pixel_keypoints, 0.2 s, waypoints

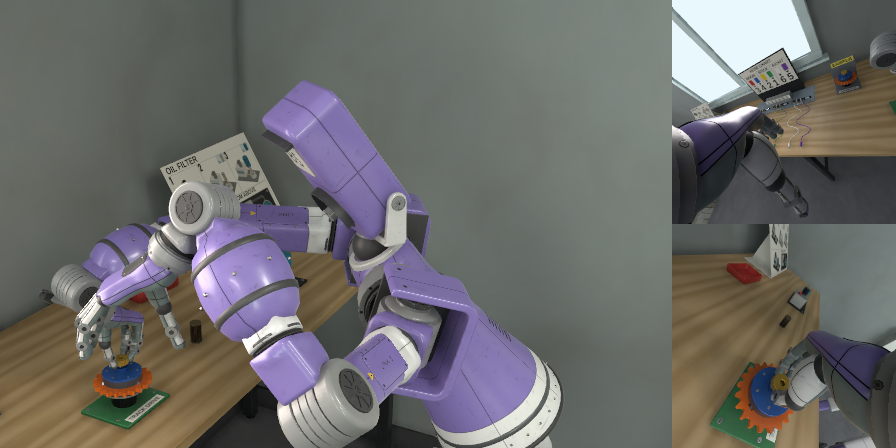R -415 258 1611, -1 93 36, 47 -31 83, 21, tips 16 27 125, 24 63 126, 6 63 125, -10 43 56. L -272 159 1123, -1 93 36, 100 -1 7, 96, tips 15 12 123, 21 -106 124, 4 -106 125, -13 -107 122. Base. Camera 933, 1 -93 -36

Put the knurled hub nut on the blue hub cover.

R281616500280708497292690503t500497500i500504500m500504500r500499500 L292551500342672500255675500 B500499500
